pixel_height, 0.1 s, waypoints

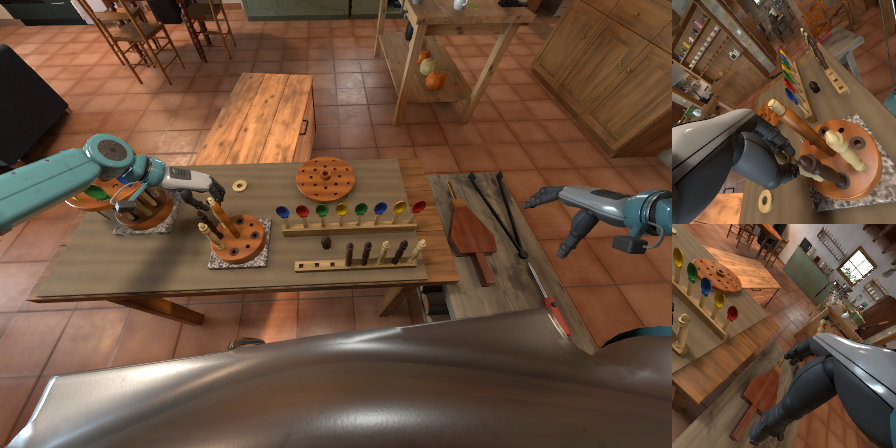R 432 416 249, 0 100 0, -13 0 99, 96, tips 15 -12 123, 21 106 124, 4 106 125. L -332 507 369, 0 100 2, -92 0 -39, 11, tips 15 -32 124, 22 -58 125, 4 -59 125. Base. Camera 682, 0 85 52, 100 0 0

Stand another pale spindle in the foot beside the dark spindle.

R544226266 L210204175500500500489t500499500i500500500
